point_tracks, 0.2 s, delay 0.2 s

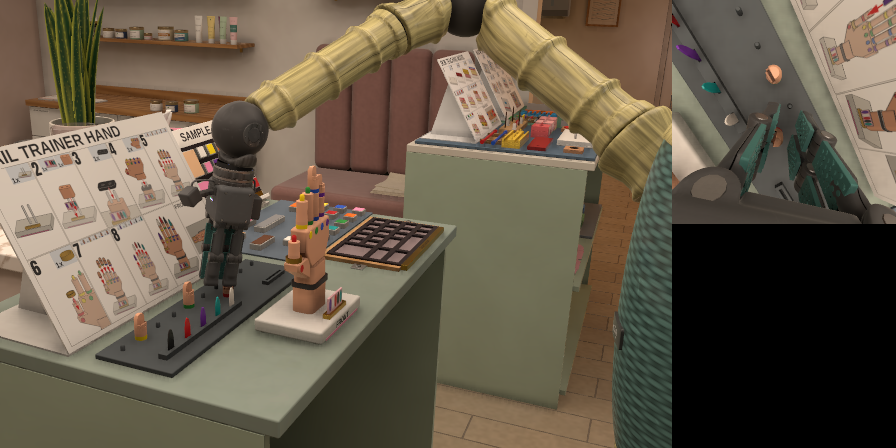R -188 76 1167, -18 96 23, -38 -29 88, 21. Camera 481, 2 -95 -30
0: (228.6, 198.3, 1.139)
1: (220.8, 274.9, 1.149)
2: (214.7, 266.0, 1.185)

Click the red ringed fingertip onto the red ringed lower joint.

0: (229.1, 199.6, 1.139)
1: (219.6, 273.9, 1.158)
2: (216.6, 269.6, 1.176)
